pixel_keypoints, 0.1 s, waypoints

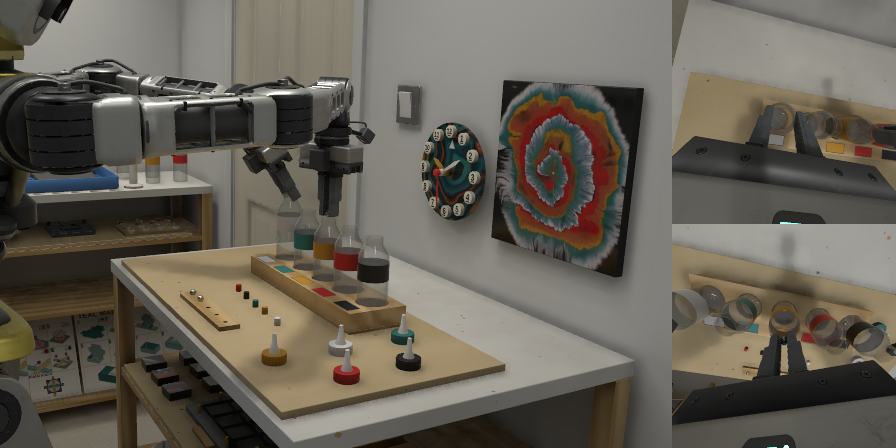R -13 -27 1400, -4 98 21, 80 16 -57, 10. L -92 -63 1533, 45 79 42, 46 20 -87, 29. Base. Camera 448, 3 -98 -21

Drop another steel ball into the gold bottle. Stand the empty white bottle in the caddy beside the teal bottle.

R494380500487476499498479501 L425384501457462503449456499 B500500500
